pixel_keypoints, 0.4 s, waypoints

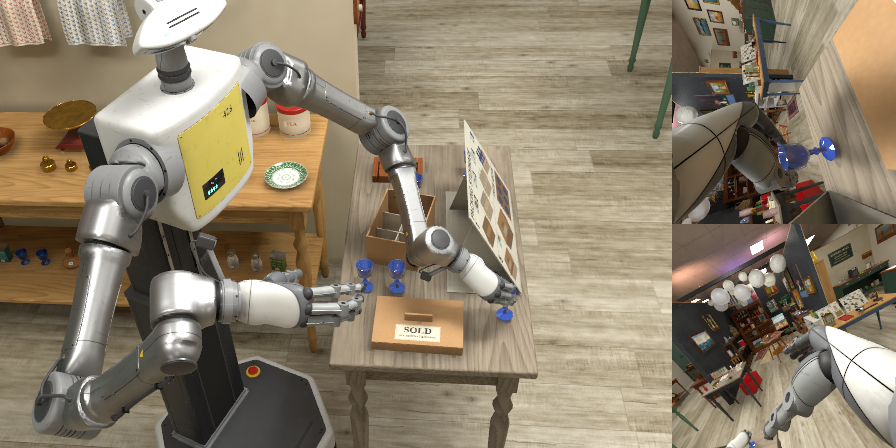R -17 91 1149, 61 -16 77, 78 26 -56, 104, tips 9 -10 133, 25 112 135, 7 113 135, -11 113 131. L 417 171 1804, 72 23 65, -44 -58 69, 24, tips 14 -21 134, 16 -74 136, 7 -47 76, -11 -44 68. Base. Camera 2238, -6 -75 -66

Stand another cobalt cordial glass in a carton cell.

R437613500459567500520603500 L611562495643578485648590490t501483497i502515496m500500495r500499495 B500500500
